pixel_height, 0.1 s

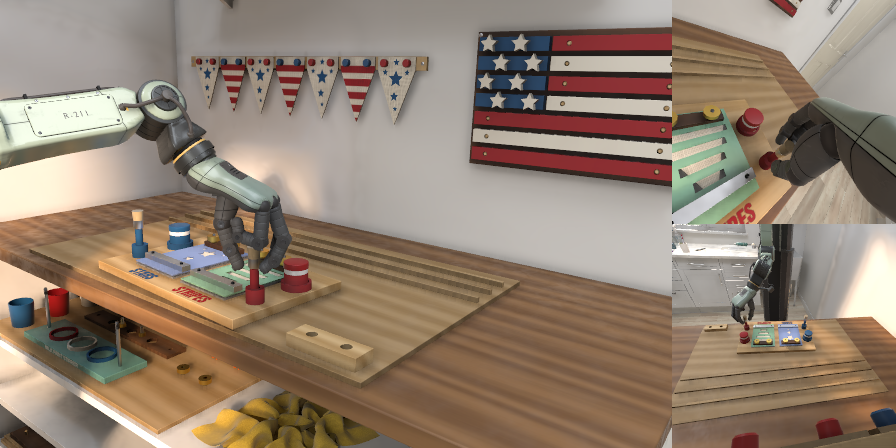R -124 284 890, 5 100 0, 99 -5 -15, 27, tips 19 33 148, 31 79 150, 8 79 150, -13 48 75. Base. Camera 380, 0 24 97, 100 -2 0

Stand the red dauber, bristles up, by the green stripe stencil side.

R252241125500500500511t500494500i500507500m500506500r500500503 B500500500
